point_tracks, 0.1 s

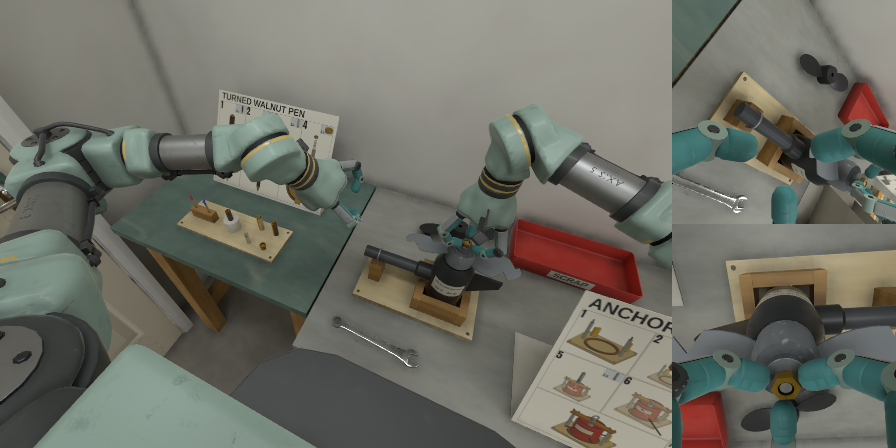R 258 40 597, 0 67 74, -54 -63 56, 23, tips 0 -19 133, 17 9 133, -17 9 132. L 29 -42 602, 53 25 81, 48 -88 -4, 40, tips 0 28 132, 24 -14 133, -24 -14 132. Base. Head 25 48. Camera 700, 0 -67 -75
0: (488.6, 199.3, 0.508)
1: (474.4, 250.8, 0.585)
2: (457.4, 236.3, 0.609)
3: (0.000, -0.019, 0.133)
4: (0.017, 0.009, 0.133)
5: (-0.017, 0.009, 0.132)
10: (314.4, 179.7, 0.504)
11: (356.7, 188.4, 0.601)
12: (342.3, 214.9, 0.603)
13: (0.000, 0.028, 0.132)
14: (0.024, -0.014, 0.133)
15: (-0.024, -0.014, 0.132)
base: (0.000, 0.000, 0.000)
head: (0.437, 0.838)

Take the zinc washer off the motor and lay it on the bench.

0: (489.1, 199.1, 0.508)
1: (474.5, 250.4, 0.585)
2: (458.0, 236.5, 0.609)
3: (0.000, -0.017, 0.133)
4: (0.015, 0.008, 0.133)
5: (-0.015, 0.008, 0.132)
10: (314.4, 179.7, 0.504)
11: (356.7, 188.5, 0.601)
12: (342.3, 214.9, 0.603)
14: (0.024, -0.013, 0.133)
head: (0.435, 0.838)
